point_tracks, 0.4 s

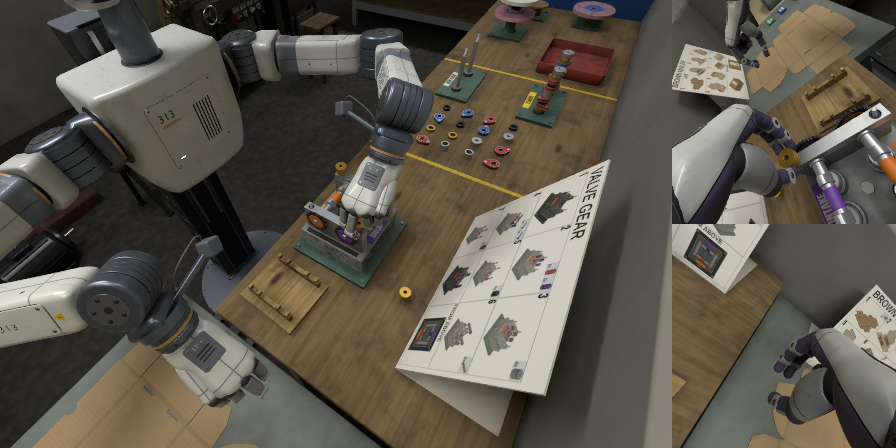R -137 225 492, 5 59 80, 83 43 -37, 24, tips 15 27 124, 23 66 126, 7 67 125, -9 40 66, -21 39 59. L 45 -2 612, 6 59 81, 56 -69 46, 18, tips 14 -30 124, 24 -63 125, 7 -63 125, -10 -42 56, -22 -41 51. Camera 657, -6 -59 -80
0: (218.9, 347.5, 0.396)
1: (235.6, 361.2, 0.501)
2: (256.5, 378.3, 0.484)
3: (0.015, 0.027, 0.124)
4: (0.023, 0.066, 0.126)
5: (0.007, 0.067, 0.125)
6: (-0.009, 0.040, 0.066)
7: (-0.021, 0.039, 0.059)
10: (358.8, 177.6, 0.515)
11: (363.7, 215.1, 0.621)
12: (353.3, 228.7, 0.603)
13: (0.014, -0.030, 0.124)
14: (0.024, -0.063, 0.125)
15: (0.007, -0.063, 0.125)
16: (-0.010, -0.042, 0.056)
17: (-0.022, -0.041, 0.051)

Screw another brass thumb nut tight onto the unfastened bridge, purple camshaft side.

0: (218.1, 347.8, 0.396)
1: (235.1, 361.3, 0.501)
2: (256.0, 378.5, 0.484)
3: (0.015, 0.028, 0.124)
10: (358.2, 177.3, 0.516)
11: (367.6, 216.9, 0.618)
12: (348.4, 226.4, 0.607)
13: (0.013, -0.027, 0.124)
14: (0.024, -0.066, 0.125)
15: (0.007, -0.067, 0.125)
16: (-0.009, -0.041, 0.056)
17: (-0.021, -0.041, 0.051)
